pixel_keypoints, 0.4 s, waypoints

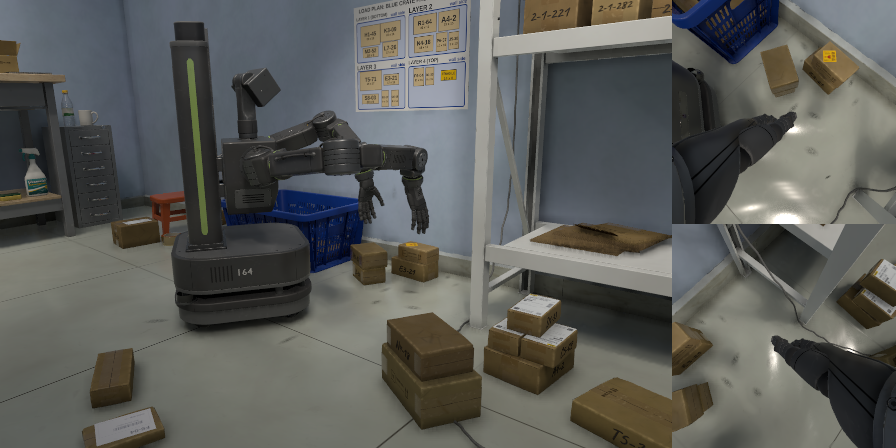R 229 -36 1604, -39 54 75, 62 75 -22, 31, tips 58 73 73, 28 113 89, 5 121 93, -18 114 89, -40 96 77. L 157 -51 1678, 61 74 -28, 34 -56 -76, 31, tips 58 -74 73, 28 -113 88, 5 -122 93, -18 -115 89, -39 -96 78. Base. Camera 673, -3 -97 -22

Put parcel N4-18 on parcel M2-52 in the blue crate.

R589450500565475499574489501t500500500i500500500m500500501r500500500l500500501 L523438500547470502543482498t500500500i500500500m500501500r500500500l500501500 B532381398
